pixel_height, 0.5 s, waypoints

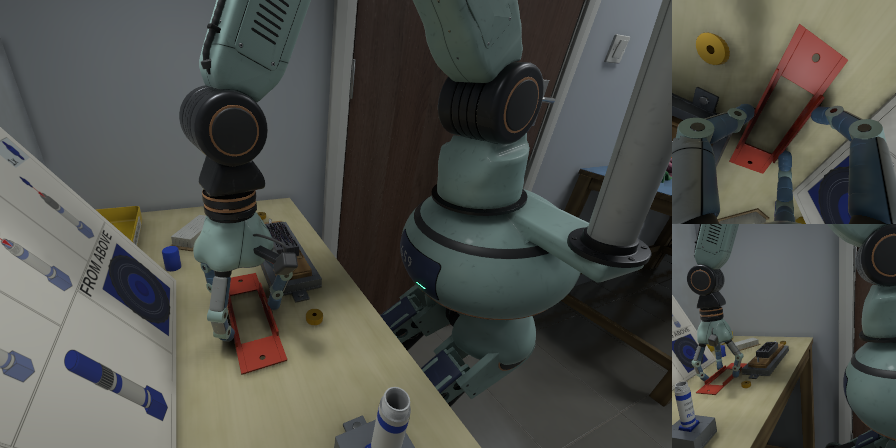R -113 318 347, 1 100 0, -91 1 -41, 71, tips 0 -46 147, 36 22 146, -36 23 146. Base. Camera 337, 3 45 89, 100 -7 0

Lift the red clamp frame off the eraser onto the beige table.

R240307019499499501511t500493500i507503500m494503500 B500500500
